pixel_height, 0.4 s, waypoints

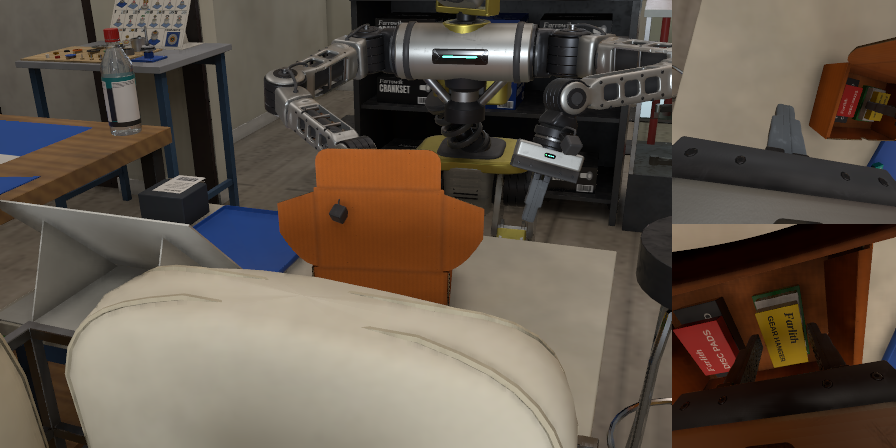R 19 590 1223, 0 100 0, -98 0 18, 56. L 316 489 1188, -30 93 -21, -94 -26 20, 0. Base. Camera 640, -2 38 92, 100 4 0

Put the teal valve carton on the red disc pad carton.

R346231111500501499500 L529213152 B500500500
